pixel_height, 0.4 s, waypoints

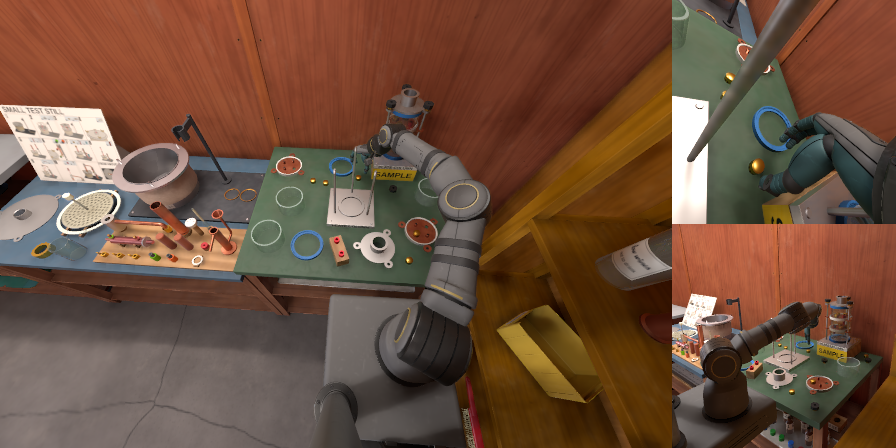R 91 597 642, 0 100 -1, -61 1 79, 51, tips 12 8 104, 18 71 105, 3 72 105. Base. Camera 667, 0 84 54, 100 0 0

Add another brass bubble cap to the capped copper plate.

R358166066501502500501t500499500i500500500m500500500 B500500500
